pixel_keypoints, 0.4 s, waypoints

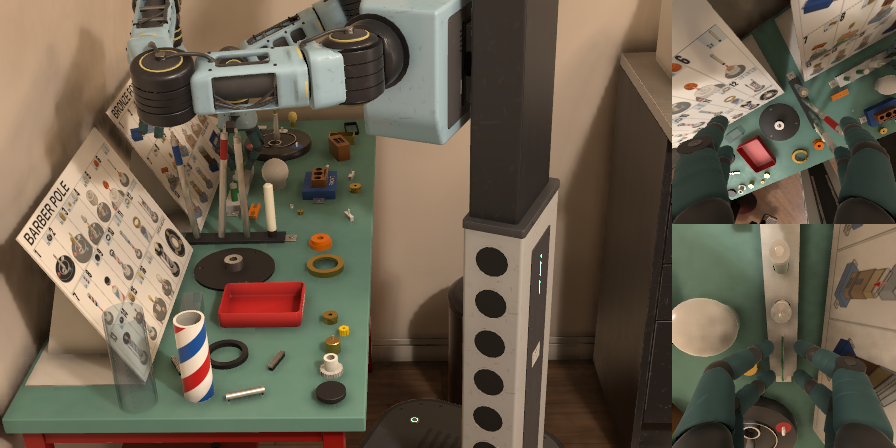R -209 -141 2131, 5 88 47, -100 2 8, 19, tips 19 -18 131, 19 18 131, -19 18 131, -19 -18 131. L -288 -193 1733, 5 88 47, 54 -42 73, 112, tips 19 66 131, 19 -66 131, -19 -66 131, -19 66 131. Base. Camera 906, -5 -88 -47

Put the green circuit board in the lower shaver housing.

R400328500412404500399404500t500505500i500495500m500495500r500506500 L331243500i500500500r500500500
